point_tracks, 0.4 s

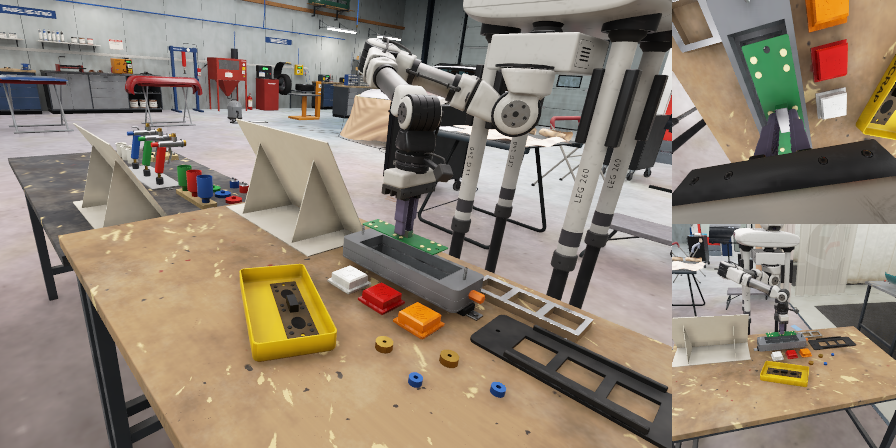R 138 6 805, -6 93 35, -74 19 -64, 15. Base. Camera 407, 6 -93 -36
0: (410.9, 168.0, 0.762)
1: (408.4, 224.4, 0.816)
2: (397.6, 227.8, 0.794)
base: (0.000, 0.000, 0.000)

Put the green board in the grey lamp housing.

0: (414.3, 200.1, 0.787)
1: (411.0, 253.1, 0.839)
2: (402.4, 256.6, 0.820)
